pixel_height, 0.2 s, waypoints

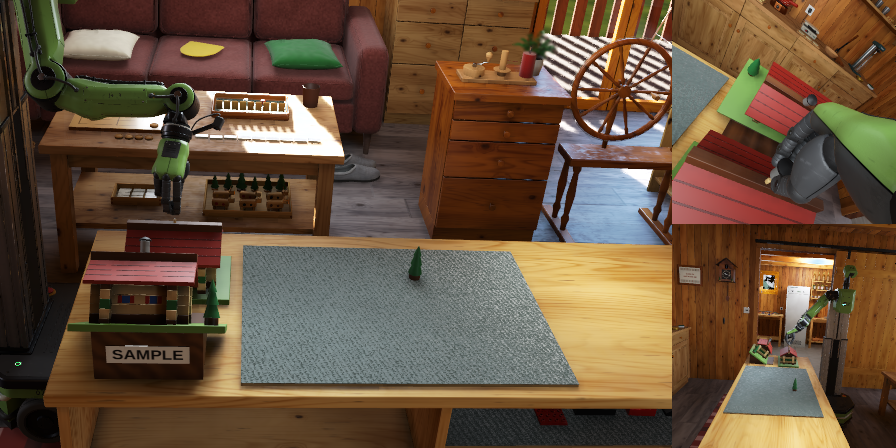R -274 847 1549, -2 100 -6, -8 -6 -99, 10, tips 14 34 124, 24 58 125, 6 59 124, -10 43 55. Base. Camera 1036, 4 49 87, 100 -8 0

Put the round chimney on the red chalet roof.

R174209180501499499490t501512496i499494499m500494497r499500500 B500500500
